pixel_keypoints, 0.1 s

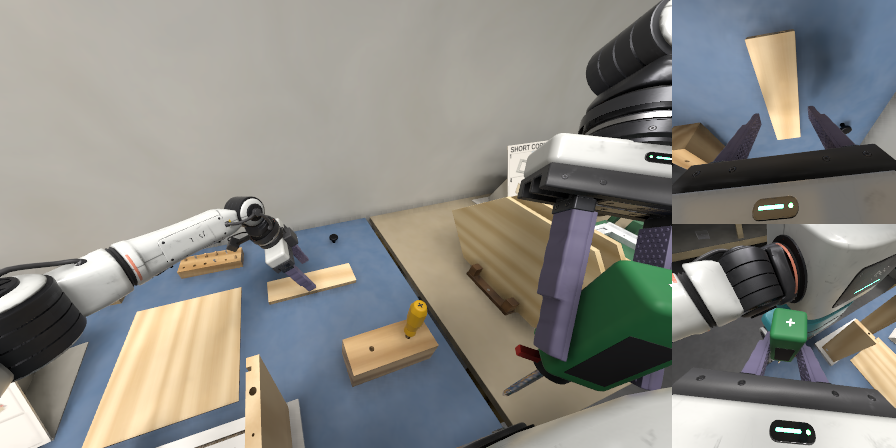R 202 101 177, -27 96 -6, -93 -25 29, 42. L -83 135 631, 40 62 68, -29 -61 73, 88. Base. Camera 566, 0 -77 -64

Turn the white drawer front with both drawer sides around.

R784472498796709506715669490 L445533493466548494474592492 B500500500
